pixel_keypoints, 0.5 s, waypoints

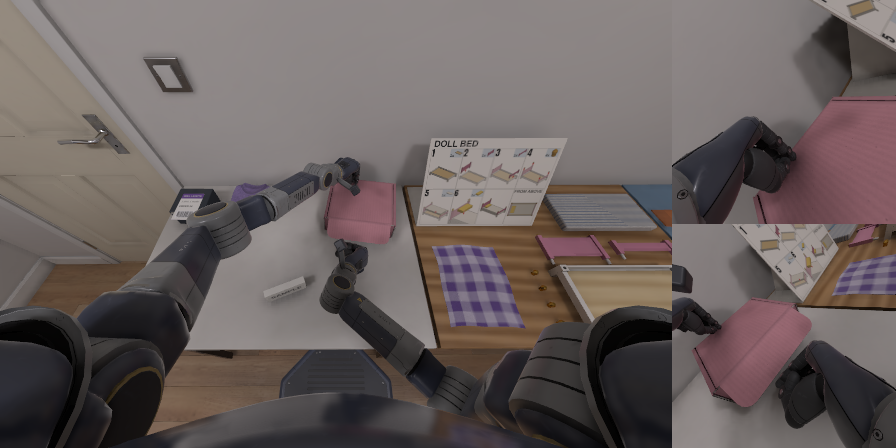R 30 68 748, -37 -30 88, 93 -14 35, 0, tips 21 44 80, 17 48 125, 6 44 74, -10 40 66, -22 39 60. L 64 -159 854, 19 29 94, -54 83 -14, 0, tips 15 -45 117, 25 -49 125, 4 -44 122, -10 -42 60, -21 -40 54. Base. Head 0 56. Camera 1488, 0 -56 -83

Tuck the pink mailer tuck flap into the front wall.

R526549514506527513511525513t500500500i500501501m500499500r500501500l500500500 L512413511515443509518436509t496504501i499502500m500495504r500500499l500500500 B500500500
